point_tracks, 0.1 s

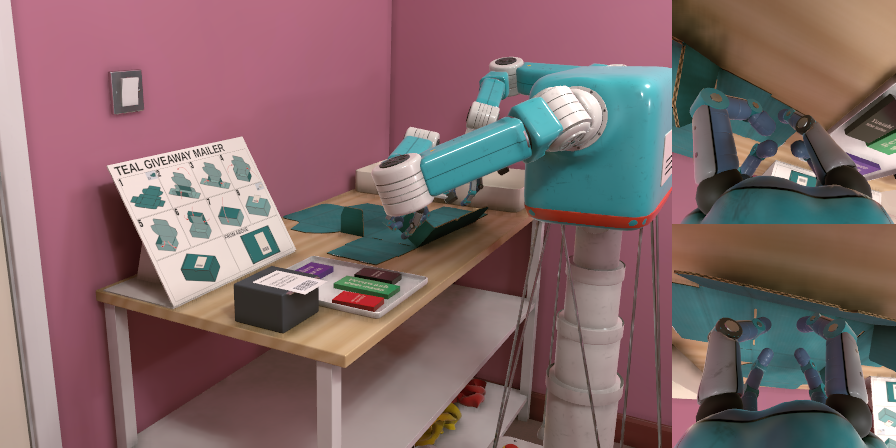R 315 -68 1873, -21 90 38, -92 -5 -39, 41, tips 0 -28 123, 27 0 123, 0 27 123, -27 0 123. L 155 23 1658, -13 90 41, 59 41 -70, 6, tips 0 0 123, 20 0 91, 0 -19 91, -20 0 91. Base. Camera 535, 0 -96 -27
0: (471.0, 152.5, 1.828)
1: (467.8, 197.1, 1.885)
2: (447.5, 195.6, 1.861)
3: (0.000, -0.028, 0.123)
4: (0.027, 0.000, 0.123)
5: (0.000, 0.027, 0.123)
6: (-0.027, 0.000, 0.123)
10: (412.3, 184.1, 1.608)
11: (406.9, 235.3, 1.649)
12: (399.5, 230.6, 1.667)
13: (0.000, 0.000, 0.123)
14: (0.020, 0.000, 0.091)
15: (0.000, -0.019, 0.091)
16: (-0.020, 0.000, 0.091)
base: (0.000, 0.000, 0.000)

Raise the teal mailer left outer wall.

0: (485.3, 157.4, 1.803)
1: (479.9, 202.0, 1.862)
2: (458.2, 198.5, 1.844)
4: (0.028, 0.000, 0.123)
6: (-0.028, 0.000, 0.123)
10: (415.4, 195.5, 1.606)
11: (406.1, 244.4, 1.655)
12: (398.8, 238.5, 1.672)
15: (0.000, -0.019, 0.092)
